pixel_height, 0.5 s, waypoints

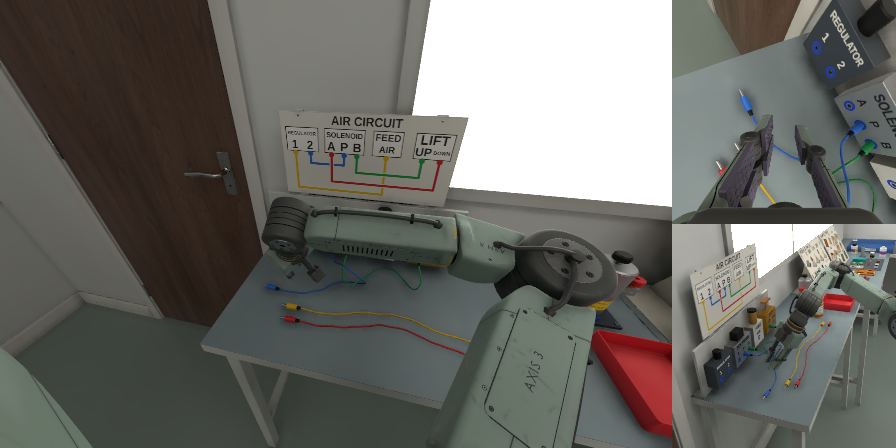R -106 421 444, -12 85 52, 67 -31 67, 26. Base. Camera 517, 0 55 83, 100 0 0

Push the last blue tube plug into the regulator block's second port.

R277283067500447486500 B500500500
